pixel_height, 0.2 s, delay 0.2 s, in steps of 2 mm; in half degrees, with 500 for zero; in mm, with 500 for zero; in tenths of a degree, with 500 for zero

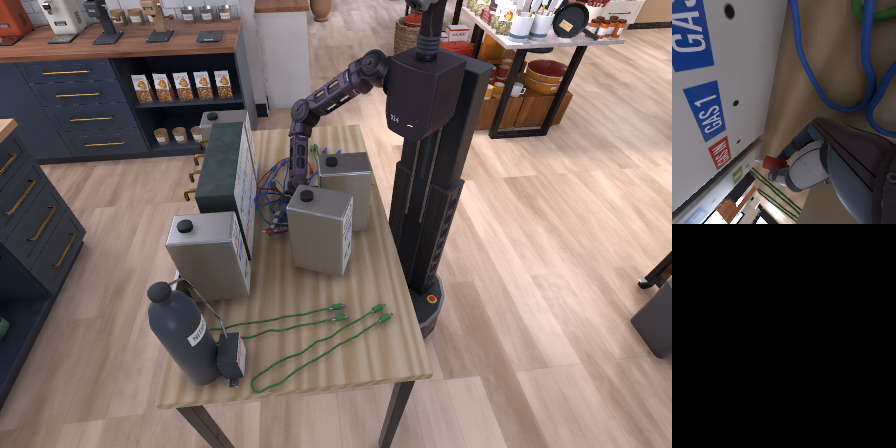R -222 902 856, -27 -18 -95, -21 97 -12, 3, tips 13 27 105, 13 48 107, 5 38 52, -9 36 47, -18 35 43. Base. Camera 1830, 0 71 70, 100 0 0

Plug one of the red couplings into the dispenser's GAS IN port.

R266235464485516480497t501518494i503480493m500500500r500499500l500500500 B500500500
